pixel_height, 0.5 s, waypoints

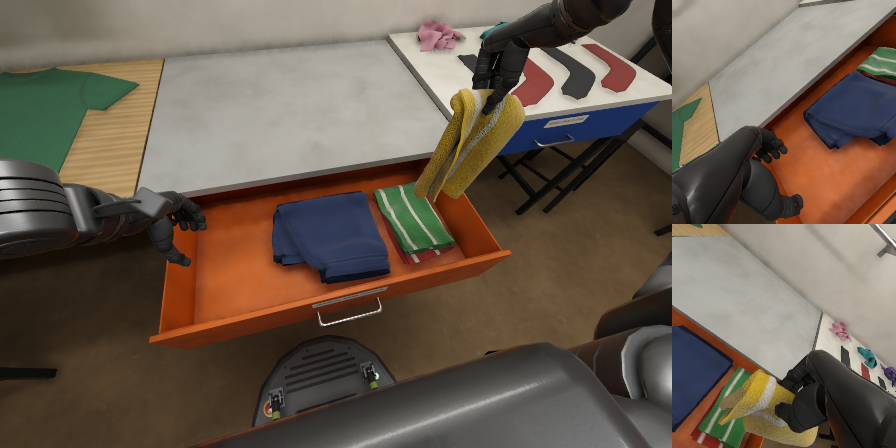R 253 239 396, 0 99 -10, -25 10 96, 4, tips 9 31 124, 21 49 125, 3 51 127, -13 48 122, -27 49 109. L -242 389 200, 13 98 -14, 5 -15 -99, 61, tips 15 -9 124, 21 -85 125, 4 -85 125, -12 -85 121, -28 -87 109. Base. Head -14 52. Camera 653, 3 85 53, 100 -3 0

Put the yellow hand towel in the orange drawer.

R477184299500500500496t512542479i497477487m502485492r502494497l500500500 L190241264500500500499t500500500m500500500l500500500 B500500500
